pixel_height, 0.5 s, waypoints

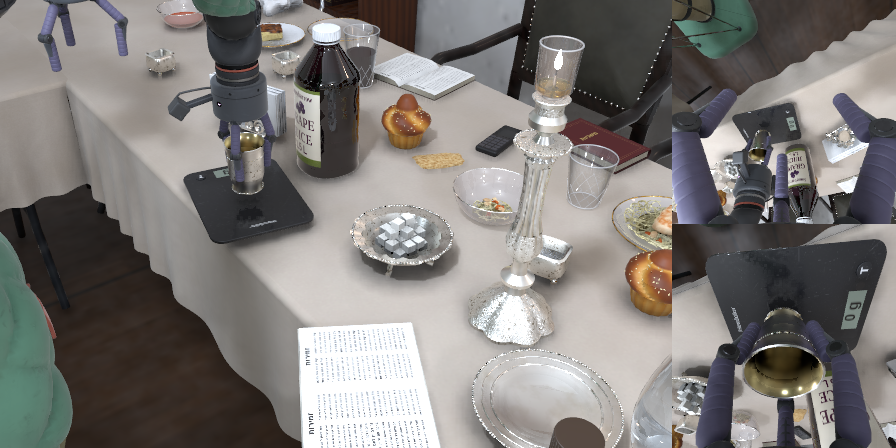R -145 558 963, 0 100 0, -78 0 63, 59. L -379 395 1001, 0 100 0, -59 0 81, 102. Camera 646, 0 57 82, 100 0 0

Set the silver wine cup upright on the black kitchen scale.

R245163089500500500491 L083055253500500500500
